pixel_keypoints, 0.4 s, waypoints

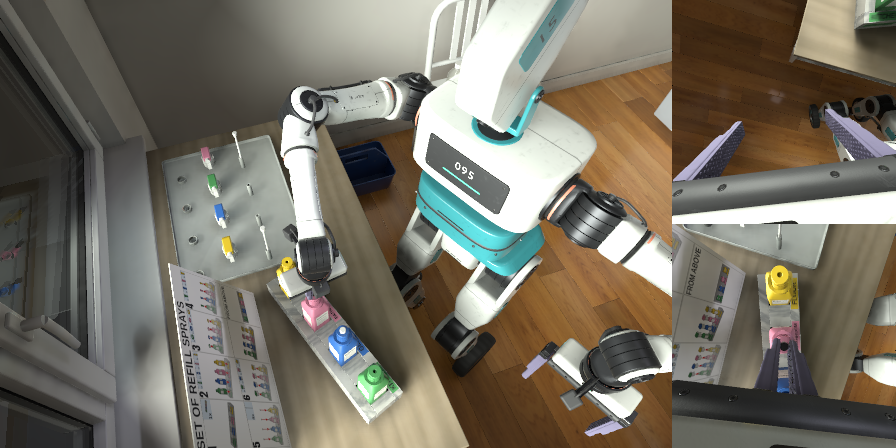R -52 156 1052, -5 39 92, 90 -38 21, 13. L 426 333 867, 2 56 83, -66 -61 43, 128. Base. Camera 1168, -2 -56 -83

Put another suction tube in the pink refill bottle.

R477580506473604507481599504 L748734500 B500500500
